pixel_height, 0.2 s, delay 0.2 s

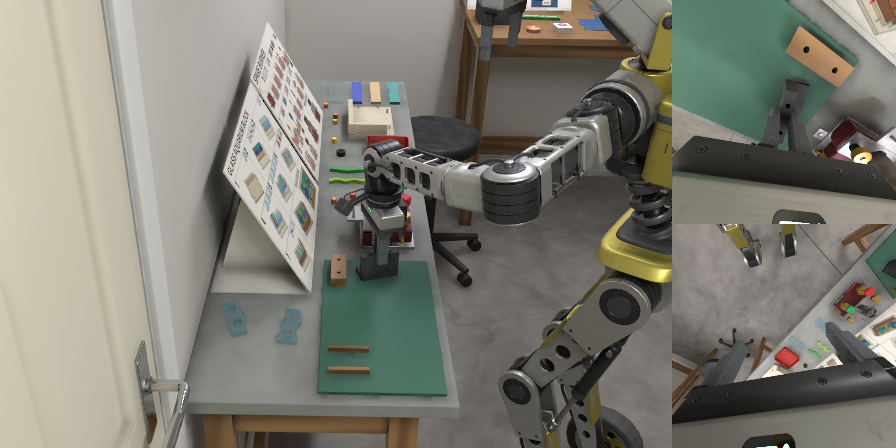R 349 526 1572, 0 100 0, -62 0 -78, 110. L 95 830 1238, 0 100 0, -29 0 96, 12. Camera 889, 1 52 85, 100 -1 0

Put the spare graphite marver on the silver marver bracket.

L380229114500476500488
